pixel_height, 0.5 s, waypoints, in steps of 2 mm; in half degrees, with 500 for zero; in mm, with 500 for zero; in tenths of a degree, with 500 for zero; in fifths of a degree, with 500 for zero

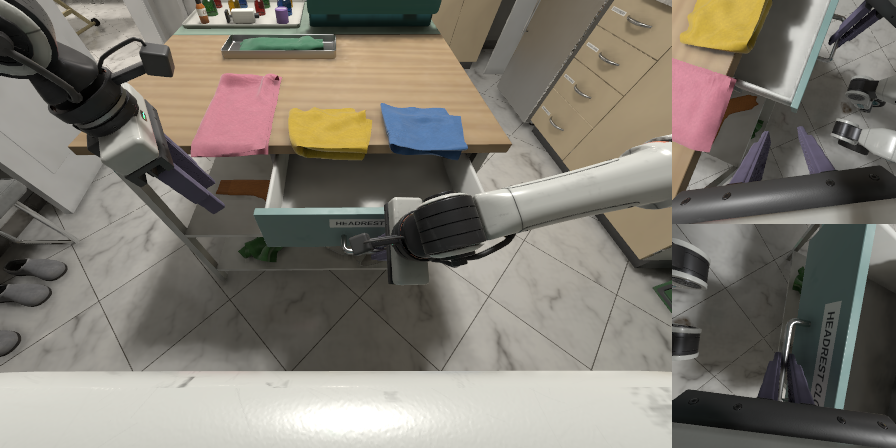R 88 461 253, -13 91 38, -1 -39 92, 12. L -218 322 290, 21 96 17, 50 4 -87, 50. Base. Head 0 55. Camera 1170, 0 82 57, 100 0 0

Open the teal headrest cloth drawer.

R378267354488501501488 L209192424 B500500500
